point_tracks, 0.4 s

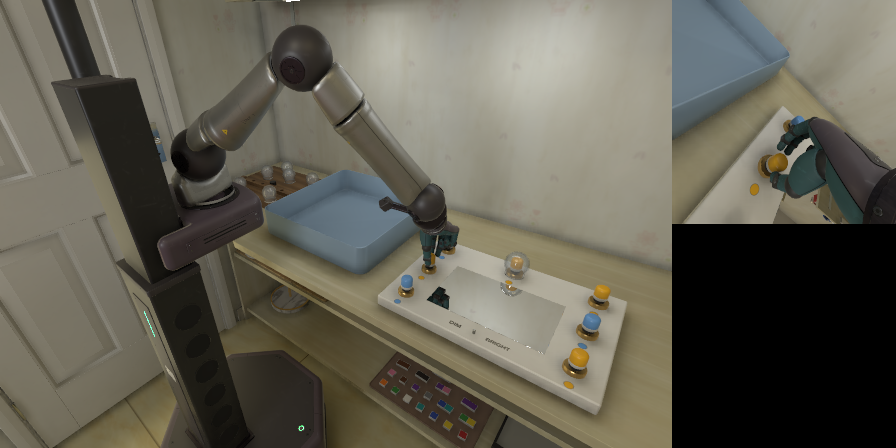R 242 81 908, 7 86 50, 54 -45 71, 32, tips 15 23 125, 23 70 125, 6 70 126, -10 40 66, -21 39 59. Base. Camera 606, -5 -87 -49
0: (433.7, 213.2, 0.849)
1: (426.9, 260.3, 0.890)
2: (434.1, 249.7, 0.927)
3: (0.015, 0.023, 0.125)
4: (0.023, 0.070, 0.125)
5: (0.006, 0.070, 0.126)
6: (-0.010, 0.040, 0.066)
7: (-0.021, 0.039, 0.059)
base: (0.000, 0.000, 0.000)

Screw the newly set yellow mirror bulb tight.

0: (433.0, 213.9, 0.848)
1: (436.1, 261.0, 0.886)
2: (422.8, 250.6, 0.928)
5: (0.006, 0.071, 0.126)
6: (-0.010, 0.040, 0.065)
